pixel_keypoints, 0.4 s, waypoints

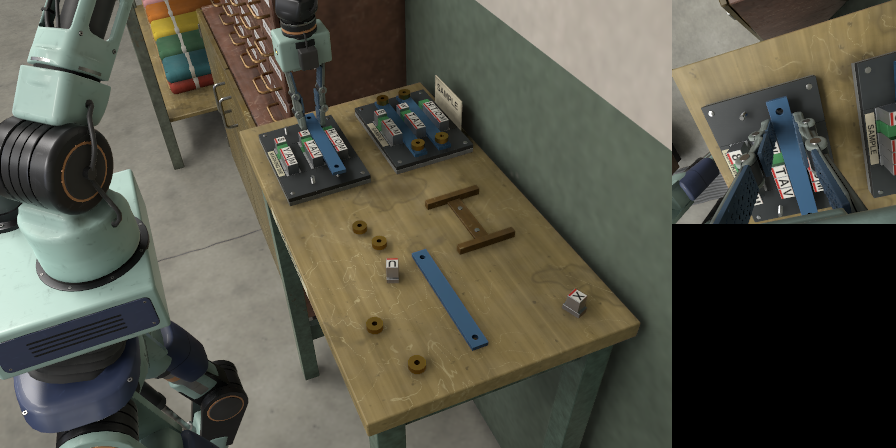R -49 -213 1275, 9 73 68, 94 -28 18, 25. Base. Camera 1622, -9 -73 -68

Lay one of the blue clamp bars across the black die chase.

R468266507466349507484342506 B500500500
